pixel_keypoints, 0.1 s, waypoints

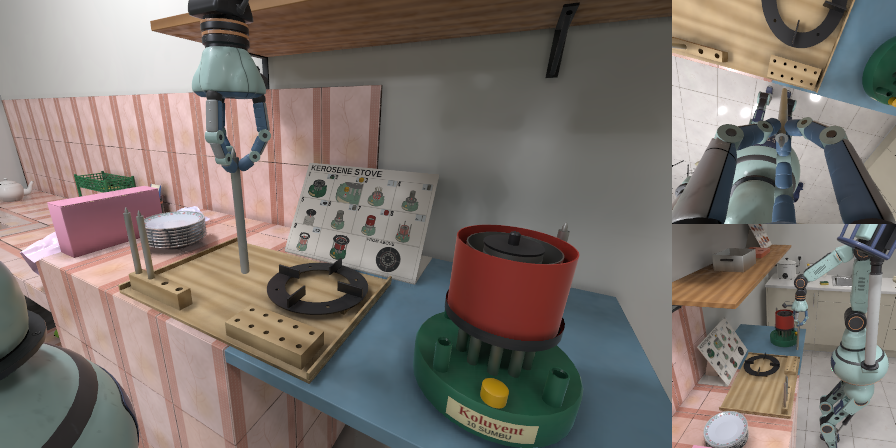R -148 -91 469, -2 94 33, 71 25 -66, 7, tips 0 -13 145, 8 5 145, -11 6 145. Base. Camera 406, 1 -95 -32

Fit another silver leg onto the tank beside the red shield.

R427266411429409418435413414t500519489i480488485m522484483 B500500500
